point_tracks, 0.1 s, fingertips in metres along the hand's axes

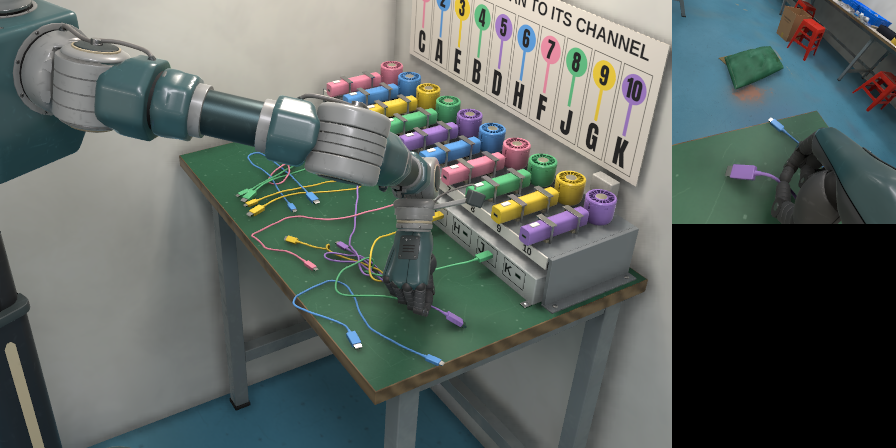R 152 144 1360, 22 81 54, -35 59 -73, 0, tips 18 39 107, 19 51 108, 7 45 63, -10 43 55, -22 42 51. Base. Camera 892, 0 -83 -55
0: (413.6, 252.1, 1.295)
1: (427.0, 304.8, 1.367)
2: (423.9, 312.7, 1.353)
3 thumb: (0.018, 0.039, 0.107)
4 index: (0.019, 0.051, 0.108)
5 middle: (0.007, 0.045, 0.063)
6 ring: (-0.010, 0.043, 0.055)
7 little: (-0.022, 0.042, 0.051)
base: (0.000, 0.000, 0.000)

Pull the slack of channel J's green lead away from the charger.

0: (413.6, 252.0, 1.295)
1: (427.1, 304.7, 1.368)
2: (423.9, 312.6, 1.353)
3 thumb: (0.019, 0.051, 0.101)
4 index: (0.021, 0.042, 0.102)
6 ring: (-0.010, 0.044, 0.055)
